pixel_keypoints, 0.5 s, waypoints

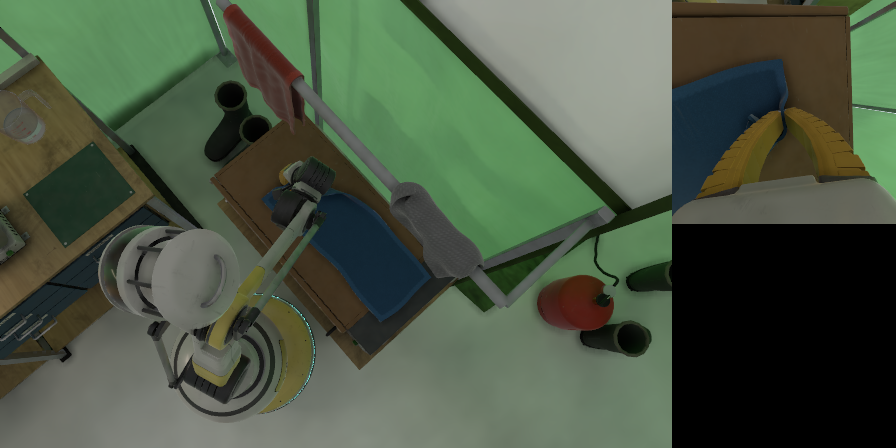R -135 -115 1417, -34 -1 94, -61 -76 -23, 1. Camera 2287, 1 -20 -98

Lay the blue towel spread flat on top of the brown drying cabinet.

R463434500457448503446428497
